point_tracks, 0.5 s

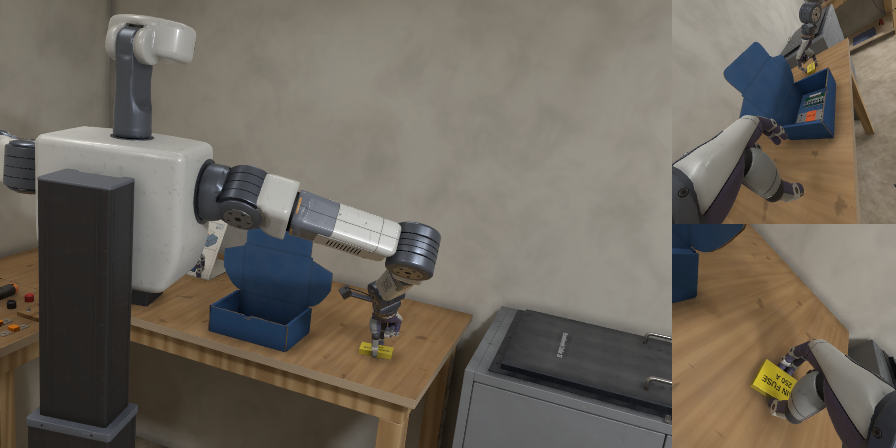R 105 322 1812, -10 96 25, 19 -23 96, 40, tips 15 17 124, 24 72 125, 6 72 125, -9 40 60, -21 39 54. L -412 136 1865, 10 95 30, -97 16 -17, 70, tips 15 -5 125, 24 -89 125, 6 -89 125, -10 -40 66, -21 -39 60. Base. Camera 1630, 10 -96 -26
0: (380.7, 303.4, 1.782)
1: (373.7, 351.1, 1.784)
2: (376.7, 341.8, 1.841)
3: (0.015, 0.017, 0.124)
4: (0.024, 0.072, 0.125)
5: (0.006, 0.072, 0.125)
6: (-0.009, 0.040, 0.060)
7: (-0.021, 0.039, 0.054)
10: (173.8, 231.3, 1.829)
11: (164.5, 276.4, 1.858)
12: (198.3, 270.7, 1.872)
13: (0.015, -0.005, 0.125)
14: (0.024, -0.089, 0.125)
15: (0.006, -0.089, 0.125)
16: (-0.010, -0.040, 0.066)
17: (-0.021, -0.039, 0.060)
base: (0.000, 0.000, 0.000)

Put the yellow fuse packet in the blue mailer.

0: (376.8, 286.1, 1.765)
1: (370.1, 333.0, 1.774)
2: (372.7, 326.3, 1.818)
3: (0.016, 0.029, 0.122)
4: (0.024, 0.067, 0.124)
5: (0.006, 0.065, 0.123)
6: (-0.010, 0.041, 0.057)
7: (-0.021, 0.040, 0.053)
14: (0.024, -0.090, 0.125)
